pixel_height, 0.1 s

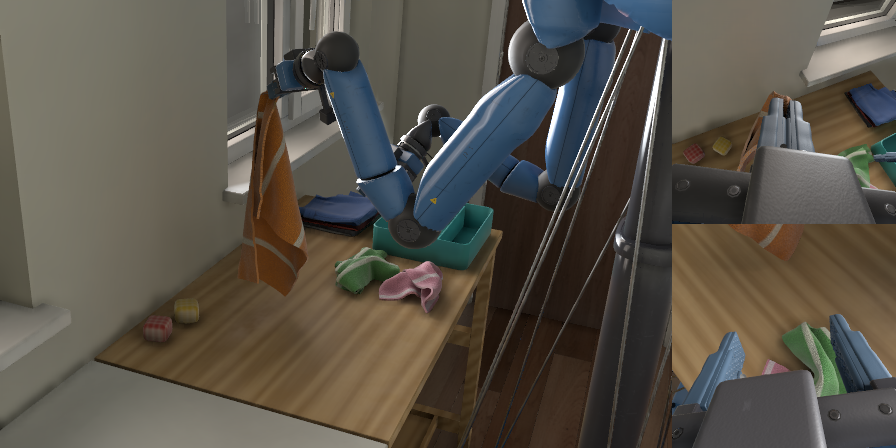R 116 637 1698, -59 71 -38, -54 0 84, 79. L -100 358 1510, -51 47 72, 82 0 57, 4. Base. Camera 875, 2 39 92, 100 -4 0

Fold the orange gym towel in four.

R374195238500500500501 L275089517500500500497 B500500500
